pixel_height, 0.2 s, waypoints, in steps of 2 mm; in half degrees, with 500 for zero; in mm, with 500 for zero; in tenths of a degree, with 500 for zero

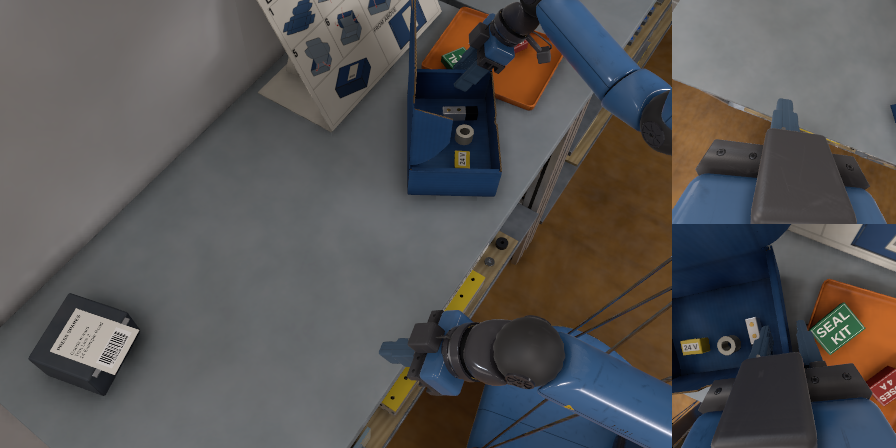R 212 954 939, -50 87 3, 6 0 100, 36. L 44 856 330, -63 72 28, 40 -2 92, 0. Base. Camera 1818, -3 85 53, 100 4 0

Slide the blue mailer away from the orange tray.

R459079425500500500500 L392352481 B500500500
